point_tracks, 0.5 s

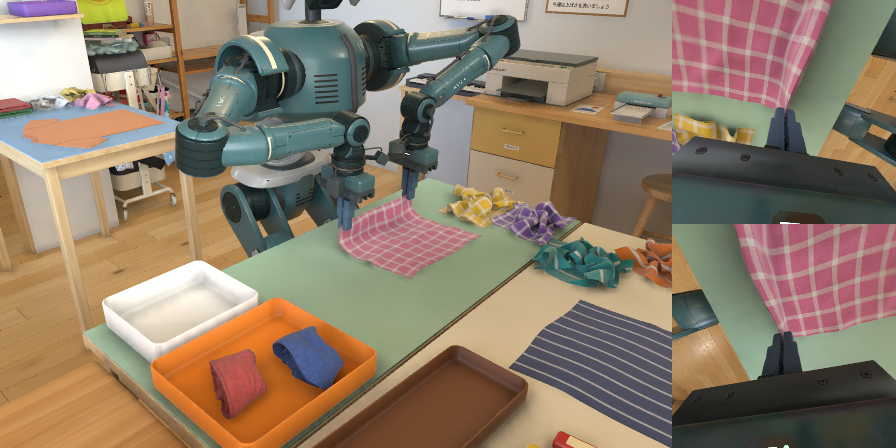R 19 -2 1202, -4 88 47, 72 35 -60, 2. L 173 -73 1348, -4 88 47, -72 -35 60, 2. Base. Camera 565, -1 -91 -42
0: (346.8, 169.8, 1.145)
1: (340.2, 220.3, 1.208)
2: (347.9, 224.0, 1.195)
10: (412.8, 144.6, 1.292)
11: (403.8, 190.9, 1.355)
12: (411.3, 193.9, 1.342)
base: (0.000, 0.000, 0.000)

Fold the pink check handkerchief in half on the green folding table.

0: (365.1, 165.0, 1.107)
1: (352.1, 214.0, 1.178)
2: (359.3, 218.5, 1.167)
10: (431.0, 139.4, 1.253)
11: (416.0, 184.6, 1.323)
12: (422.8, 188.3, 1.313)
